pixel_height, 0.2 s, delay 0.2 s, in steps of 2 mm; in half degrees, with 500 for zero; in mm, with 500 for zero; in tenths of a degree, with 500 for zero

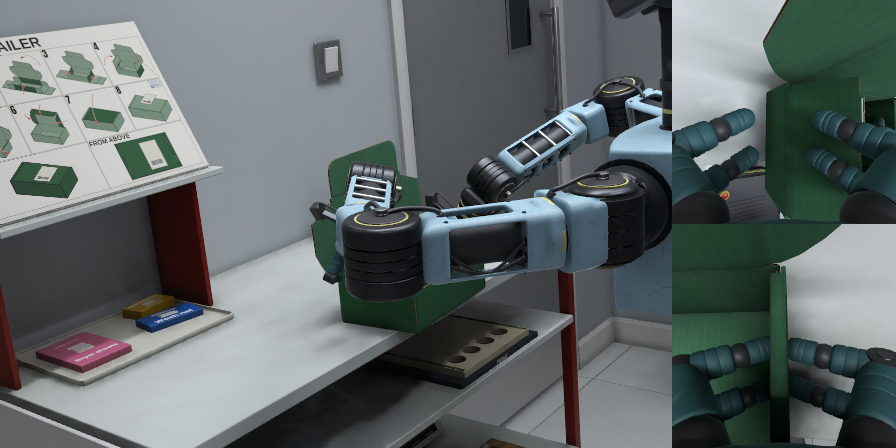R 130 540 1658, -48 81 33, 60 3 80, 3, tips 19 -12 107, 19 8 105, -19 9 106, -19 -10 106. L -17 462 1453, -17 78 60, 53 -44 72, 42, tips 19 29 113, 19 -30 114, -19 -29 113, -19 29 113. Base. Camera 1412, -3 25 97, 99 11 0

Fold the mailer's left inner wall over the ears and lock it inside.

R435271436500500500497t500508496i500486487m500486488r500514489 L368291453475500520494t500497497i500503497m500503497r500498497 B500500500
